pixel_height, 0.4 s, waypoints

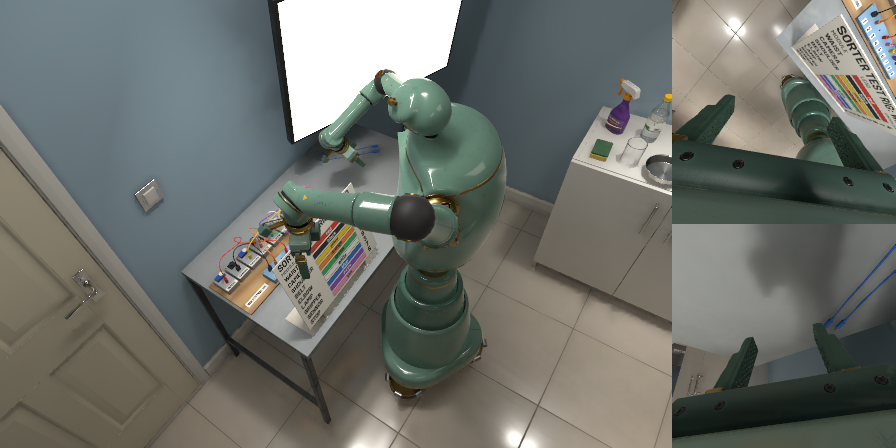R -42 1365 1478, 45 85 29, -55 1 83, 66. L -170 988 722, 0 100 0, 3 0 100, 110. Base. Camera 1487, -7 77 64, 100 10 0

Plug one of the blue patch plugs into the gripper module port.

R370144067529483464500 B500500500
